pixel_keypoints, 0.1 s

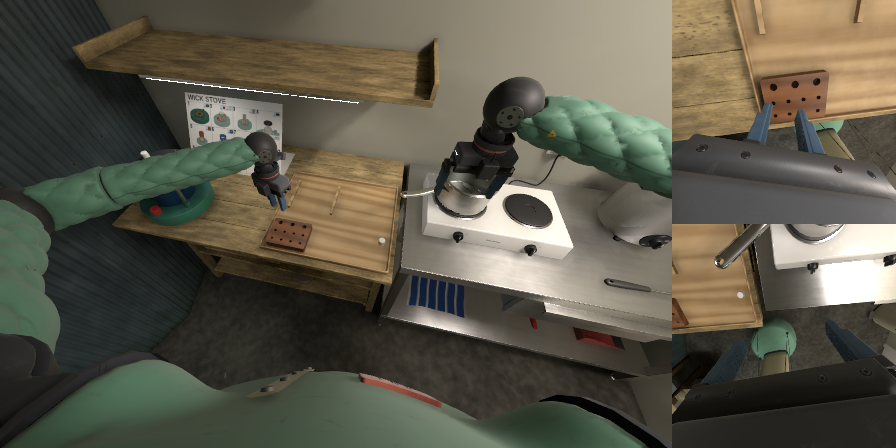R 305 -78 600, 0 60 80, 100 7 -6, 110. L -189 -64 826, 6 65 76, 84 38 -38, 33. Base. Camera 1557, 0 -60 -80

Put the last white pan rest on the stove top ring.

R650387500 L451435505465482506452473504 B500500500
